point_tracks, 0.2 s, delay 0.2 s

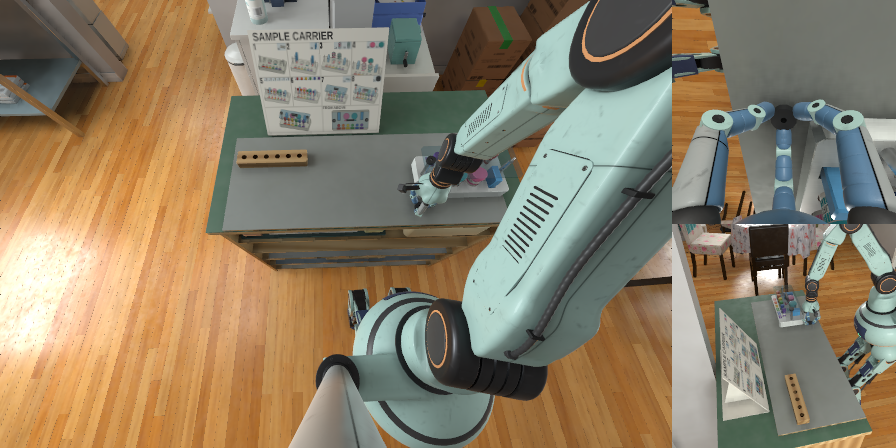R 268 -60 717, 0 37 93, 44 -83 33, 23, tips 0 -20 146, 17 10 145, -17 9 146. Base. Camera 1493, 0 -36 -93
0: (434.5, 184.6, 0.605)
1: (416.8, 209.8, 0.709)
2: (421.0, 199.0, 0.724)
3: (0.000, -0.020, 0.146)
4: (0.017, 0.010, 0.145)
5: (-0.017, 0.009, 0.146)
base: (0.000, 0.000, 0.000)

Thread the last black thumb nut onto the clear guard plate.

0: (437.1, 181.8, 0.592)
1: (419.6, 206.0, 0.699)
2: (422.0, 198.7, 0.708)
3: (0.000, -0.015, 0.144)
4: (0.010, 0.006, 0.143)
5: (-0.011, 0.006, 0.143)
